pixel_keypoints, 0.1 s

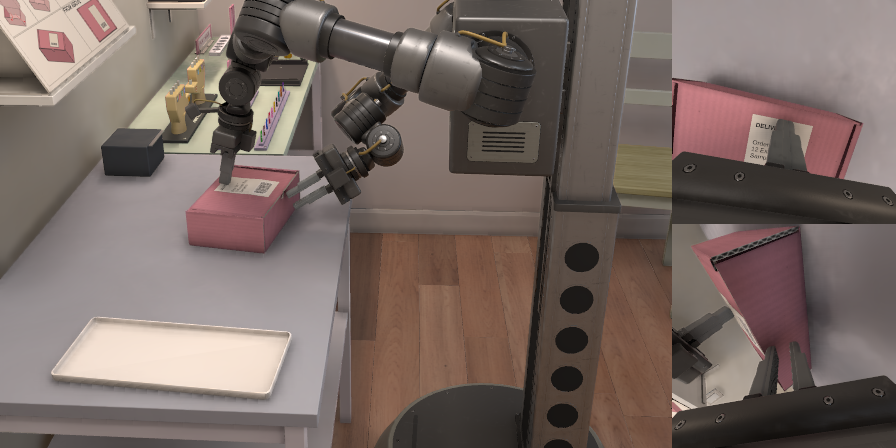R -81 -52 1780, -86 51 3, 49 82 28, 16. L -225 -95 1803, -20 85 49, 24 -44 87, 0. Base. Camera 798, -2 -90 -44

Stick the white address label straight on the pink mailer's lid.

R508417501454453502462471501 L409356499403431500399439497 B500500500
